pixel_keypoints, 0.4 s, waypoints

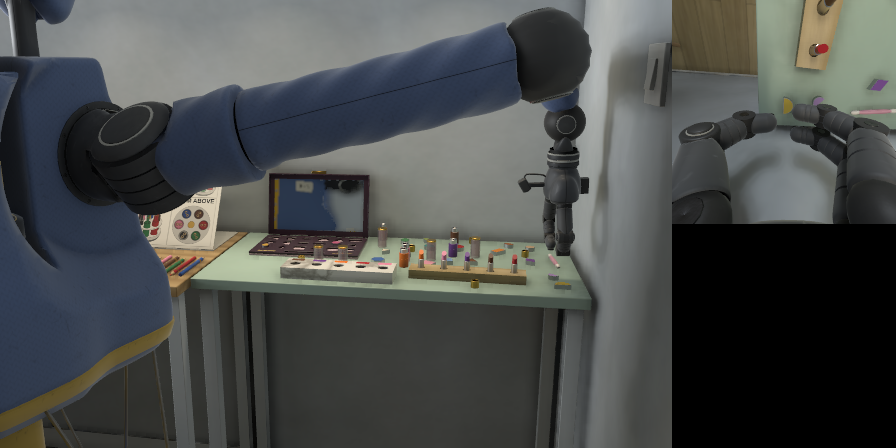R 457 55 1344, 6 96 28, 18 -28 94, 17, tips 0 -20 158, 15 19 160, -15 19 160. Base. Camera 459, -1 -97 -24

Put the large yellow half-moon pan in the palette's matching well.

R727498521727586514724576519t500500500i500500500m500500500 B500500500
